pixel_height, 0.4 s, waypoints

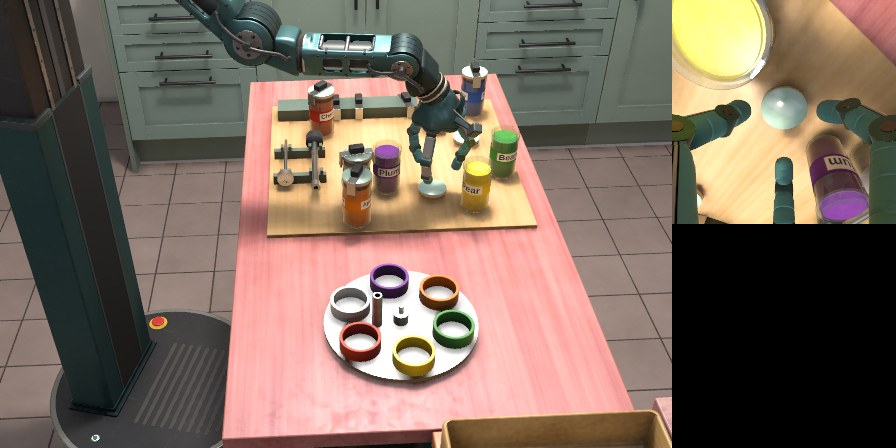R 173 887 1316, -1 100 0, -99 -1 -14, 66, tips 0 -41 153, 36 21 152, -36 21 152. Base. Camera 962, -1 61 79, 100 2 0

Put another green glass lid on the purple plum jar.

R431186024500500499501t500500500i500500500m500500500 B500500500
